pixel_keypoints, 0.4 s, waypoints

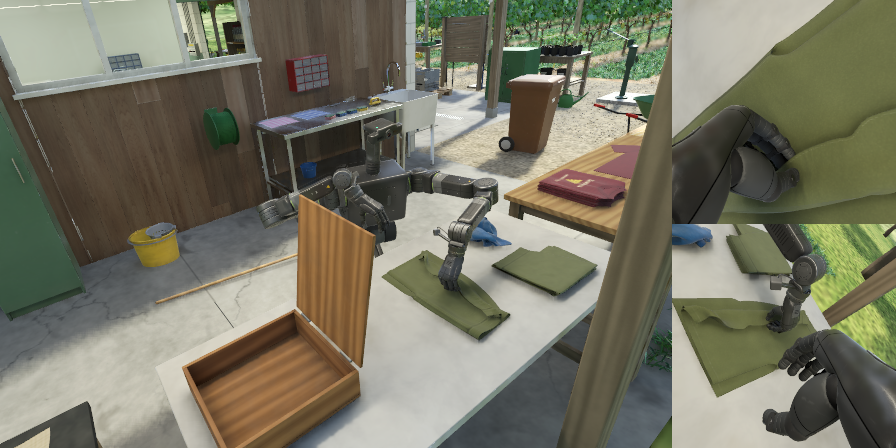R 143 9 1510, 9 88 47, 94 8 -33, 50, tips 15 14 124, 21 79 125, 4 79 125, -13 80 122, -27 82 109. L 443 230 1528, 40 70 59, 69 -66 31, 8, tips 15 -34 124, 21 -58 125, 4 -55 126, -13 -54 122, -28 -58 109. Base. Camera 982, -9 -88 -47

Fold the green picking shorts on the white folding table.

R535459500527501501546503499t500500500i500500500m500500500r500500500l500500500 L606559499614587498612592501t500492500i500508500m500509500r500506499l500508500
